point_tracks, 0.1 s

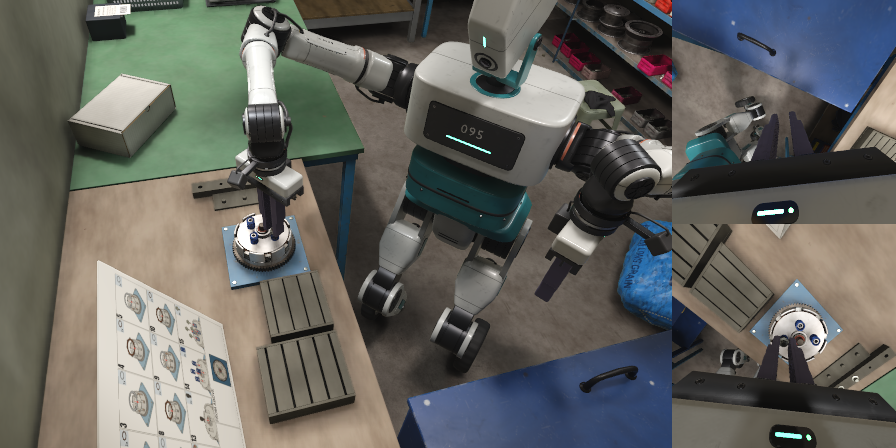R -128 5 994, -4 67 74, -78 -49 40, 16. L 352 104 800, -4 66 75, -67 54 -52, 20. Base. Camera 855, 5 -67 -74
0: (268.9, 182.7, 0.904)
1: (278.9, 229.6, 0.987)
2: (266.3, 221.0, 1.001)
10: (577.9, 239.6, 0.710)
11: (542.2, 293.3, 0.790)
12: (552.9, 278.8, 0.810)
base: (0.000, 0.000, 0.000)

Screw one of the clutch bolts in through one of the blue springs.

0: (269.0, 182.7, 0.904)
1: (276.4, 227.4, 0.990)
2: (268.7, 223.2, 0.997)
10: (578.1, 239.5, 0.710)
11: (542.3, 293.2, 0.790)
12: (553.0, 278.7, 0.810)
